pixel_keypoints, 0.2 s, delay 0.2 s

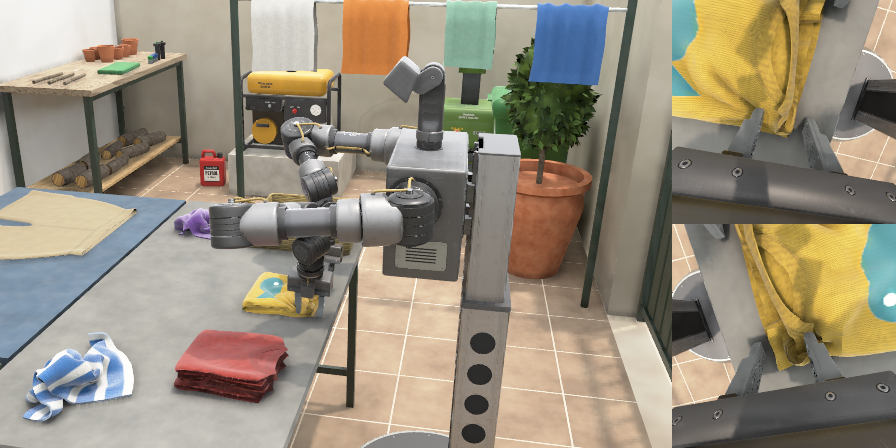R -50 171 2007, -13 98 17, -98 -15 15, 47. L -69 224 1883, -4 81 58, 98 13 -12, 47. Base. Camera 923, 1 -93 -37

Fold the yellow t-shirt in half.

R486528501491592501472588500 L474574501483629501463625500 B500500500
